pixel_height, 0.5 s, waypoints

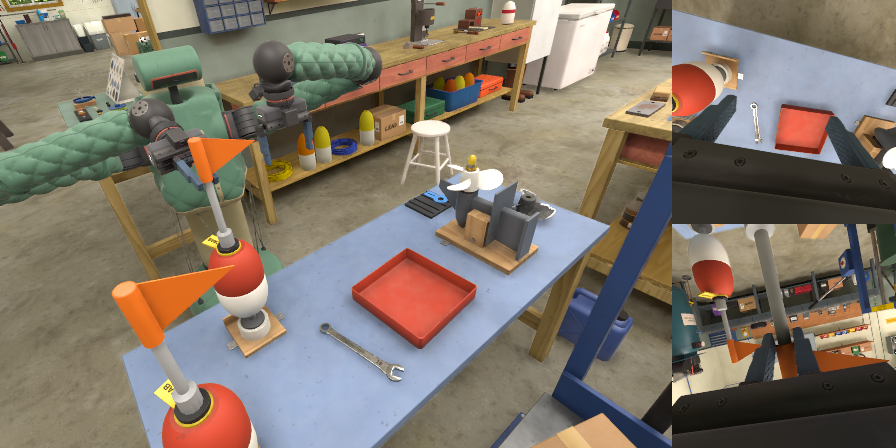R -284 319 633, 63 41 -65, 72 -1 69, 23. L -148 364 842, 0 100 0, 79 0 61, 110. Base. Camera 776, -5 57 82, 100 9 0

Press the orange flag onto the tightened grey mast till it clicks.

R207186442500500500494 L288151412 B500500500
